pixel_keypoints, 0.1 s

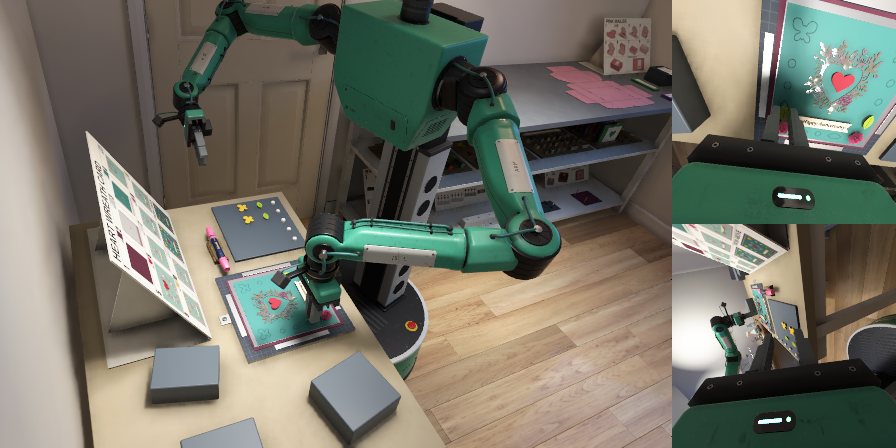R -365 -183 1318, 32 89 -33, -30 43 85, 31. L -49 187 1010, -14 77 62, -43 -61 67, 13. Base. Camera 1666, 14 -78 -62

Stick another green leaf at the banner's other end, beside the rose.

R357346500367392500366407500 L482576508473630505478644510 B500500500
